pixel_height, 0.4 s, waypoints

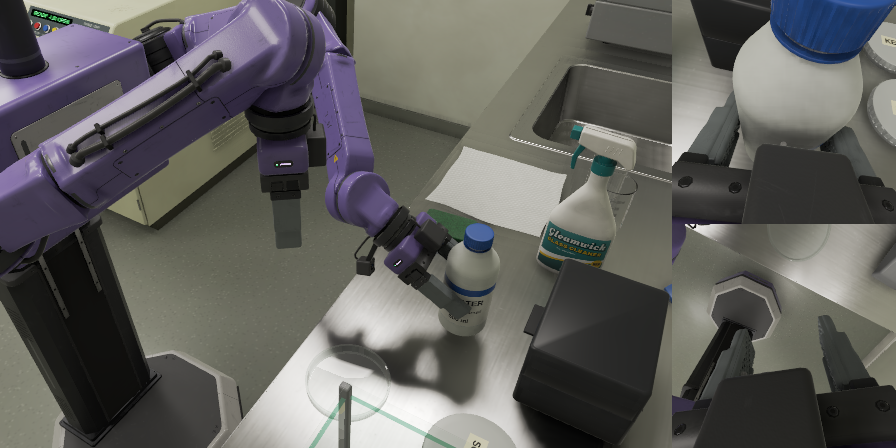R -57 424 513, 0 100 0, 12 0 -99, 61. L 192 610 574, 77 50 -40, -46 0 -89, 71. Camera 708, 0 65 76, 100 0 0

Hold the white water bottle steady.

R294214279500500500500 L396287098500530500490
